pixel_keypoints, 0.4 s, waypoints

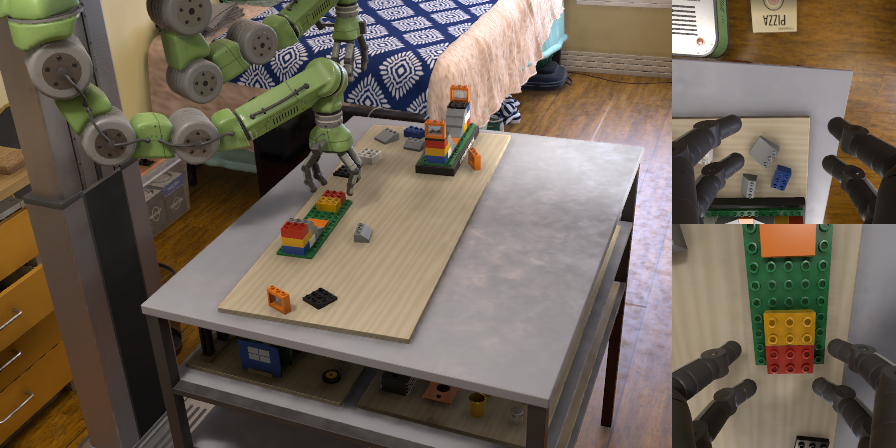R -3 -89 1951, 7 87 48, -94 -10 34, 71, tips 19 -43 147, 18 45 147, -18 33 146, -18 -33 146. L 39 -403 2276, 7 87 48, 39 -47 79, 71, tips 19 44 146, 18 -44 147, -18 -43 147, -18 43 146. Base. Camera 923, -7 -87 -48

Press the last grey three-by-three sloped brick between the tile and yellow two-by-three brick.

R483380426506462427469454429t500502500i500496500m500508500r500493501 L511204499521263501507281498t500499501i500500500m500500500r500500500 B500500500
